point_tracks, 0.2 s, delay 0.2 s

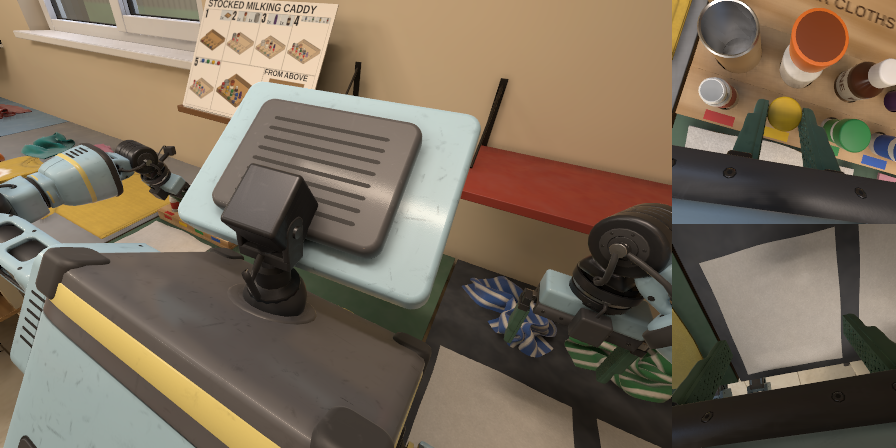R 320 187 463, -5 82 57, 86 32 -39, 110. L -455 -70 961, 16 45 88, 91 28 -31, 31. Base. Camera 607, 5 -82 -57
0: (596.6, 294.2, 0.394)
1: (506.3, 330.7, 0.488)
2: (607.2, 373.2, 0.438)
10: (159.4, 176.8, 0.856)
11: (191.5, 202.0, 0.953)
12: (178.7, 197.7, 0.969)
base: (0.000, 0.000, 0.000)

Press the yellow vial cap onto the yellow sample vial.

0: (594.9, 292.7, 0.396)
1: (505.3, 329.5, 0.490)
2: (605.9, 371.6, 0.439)
10: (160.0, 176.6, 0.859)
11: (187.9, 200.9, 0.960)
12: (182.8, 199.2, 0.966)
